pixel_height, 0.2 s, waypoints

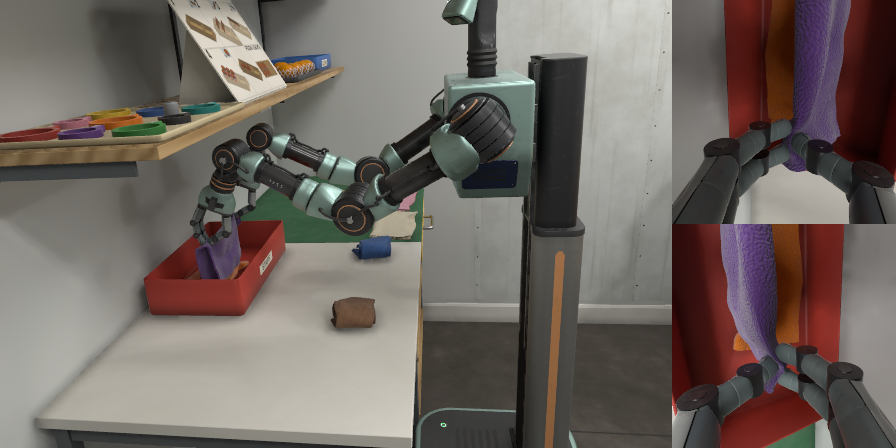R -328 450 1473, -45 89 -1, -88 -45 13, 0, tips 0 -13 144, 12 1 147, -12 1 145. L -359 450 1277, -43 89 15, 88 45 -14, 0, tips 0 15 144, 12 -2 147, -12 -1 145. Base. Camera 630, -2 32 95, 100 7 0

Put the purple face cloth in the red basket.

R235218161498500491500t500522488i500479488m500484491 L208244161499500492500t500478489i500521488m500516492 B500500500
